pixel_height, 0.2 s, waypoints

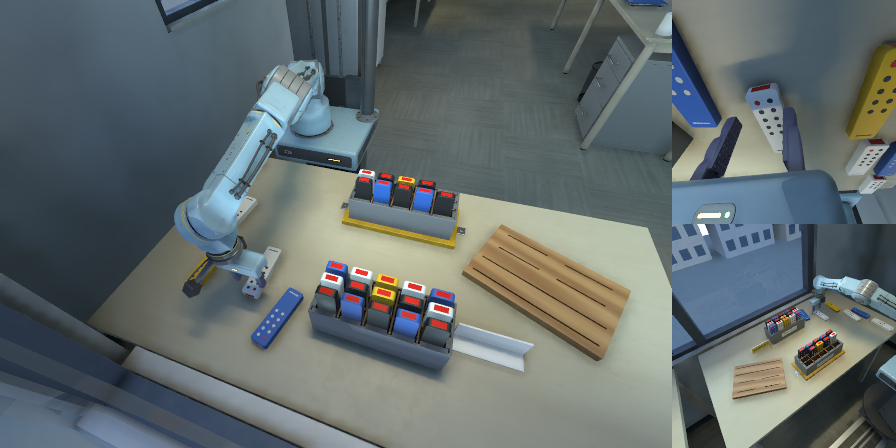R -245 573 358, 0 100 0, -95 0 33, 51. Base. Camera 624, -4 75 66, 100 5 0

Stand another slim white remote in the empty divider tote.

R239276047501499501500 B500500500
